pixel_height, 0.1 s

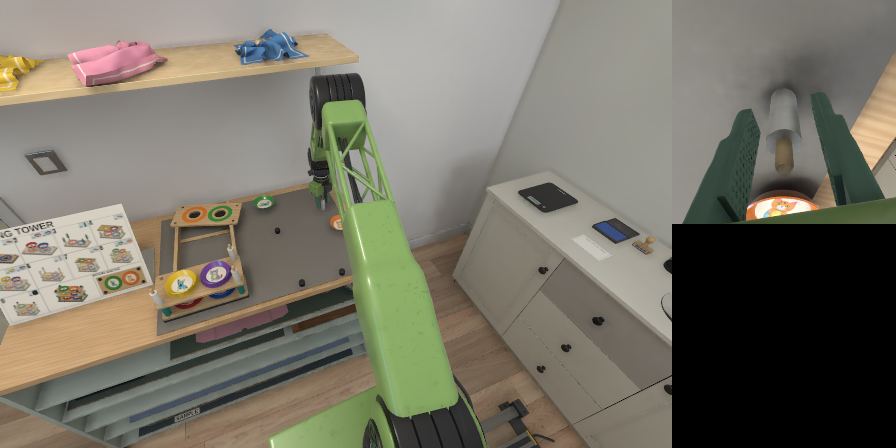R -60 888 1046, 1 100 0, 62 -1 78, 40. Base. Camera 921, 0 69 72, 100 0 0

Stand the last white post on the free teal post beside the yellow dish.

R322203033500500501500 B500500500
